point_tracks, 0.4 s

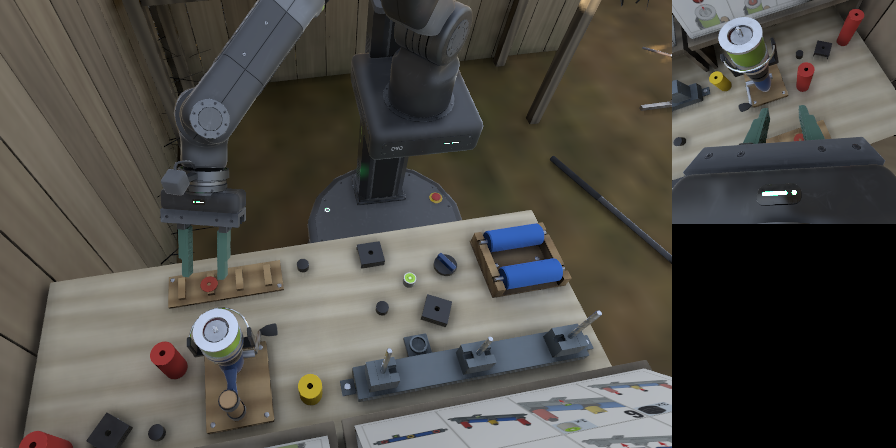R -196 67 690, -6 97 24, -100 -7 4, 42. Camera 750, 1 -55 -83
0: (203.2, 188.7, 0.661)
1: (224.5, 269.4, 0.689)
2: (183.7, 266.3, 0.691)

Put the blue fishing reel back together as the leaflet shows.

0: (201.4, 199.9, 0.734)
1: (220.7, 272.3, 0.763)
2: (183.9, 269.5, 0.765)
